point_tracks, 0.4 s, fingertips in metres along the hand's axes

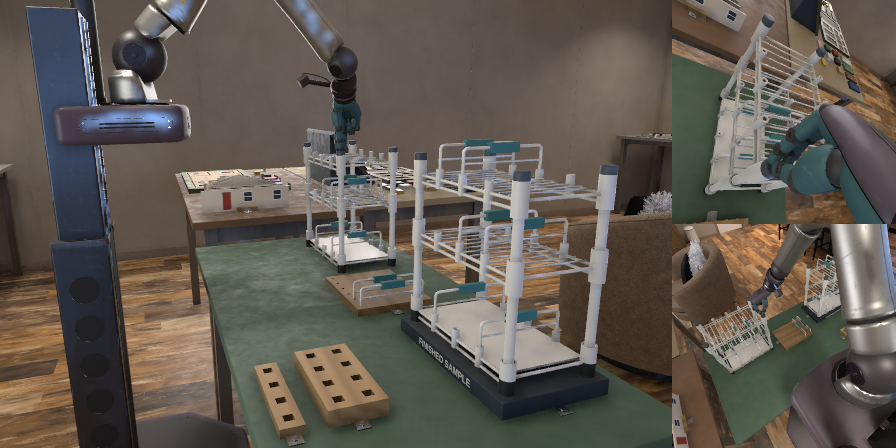R 13 -216 1411, 2 97 24, 8 -24 97, 0, tips 15 42 124, 24 49 125, 6 50 124, -10 40 63, -21 38 54. Base. Camera 481, -1 -97 -23
0: (338.9, 98.8, 1.383)
1: (339.5, 144.3, 1.402)
2: (339.9, 143.7, 1.421)
3 thumb: (0.015, 0.042, 0.124)
4 index: (0.024, 0.049, 0.125)
5 middle: (0.006, 0.050, 0.124)
6 ring: (-0.010, 0.040, 0.063)
7 little: (-0.021, 0.038, 0.054)
base: (0.000, 0.000, 0.000)

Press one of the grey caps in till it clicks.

0: (338.6, 101.0, 1.383)
1: (338.9, 146.5, 1.401)
2: (339.4, 145.9, 1.420)
3 thumb: (0.016, 0.045, 0.123)
4 index: (0.023, 0.047, 0.124)
5 middle: (0.006, 0.048, 0.123)
7 little: (-0.021, 0.038, 0.055)
